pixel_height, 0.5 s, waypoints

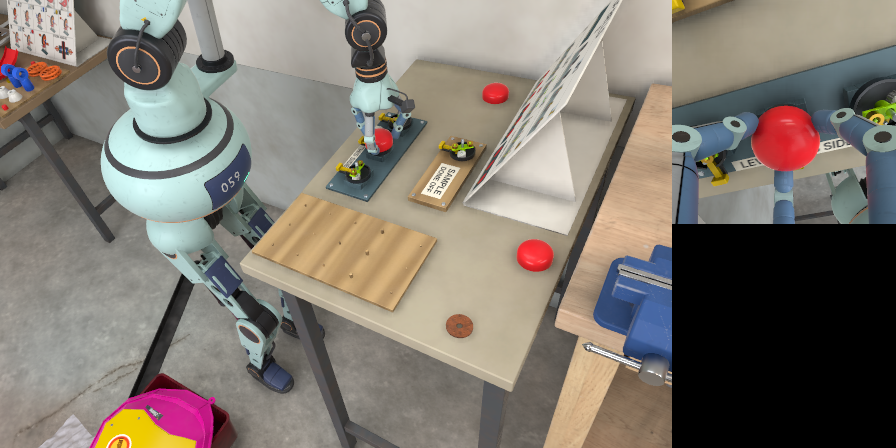R -19 702 898, 0 100 1, -98 0 -21, 53, tips 0 -33 146, 30 17 147, -31 18 146. Base. Camera 744, -11 72 68, 99 16 0

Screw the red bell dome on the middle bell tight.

R378136041500423500509t500495500i503502500m496502500
